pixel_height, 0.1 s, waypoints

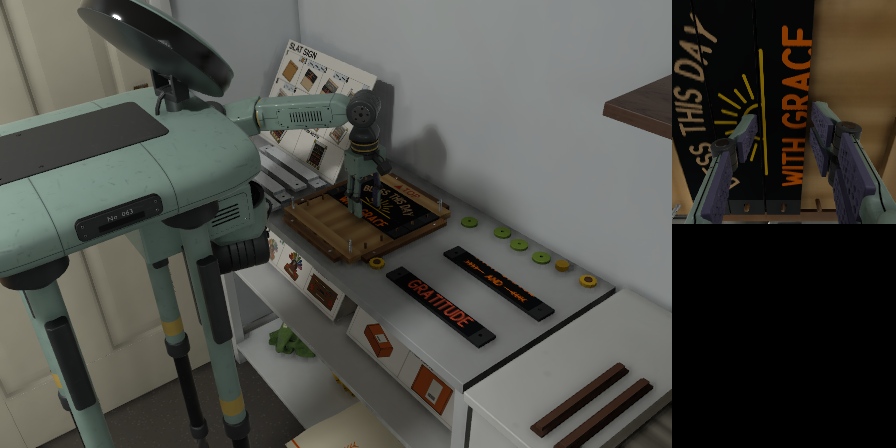R 34 813 1322, 0 100 0, -81 0 -58, 52. Base. Camera 848, -3 55 84, 100 5 0

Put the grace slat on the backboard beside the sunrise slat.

R369197055500500500503 B500500500
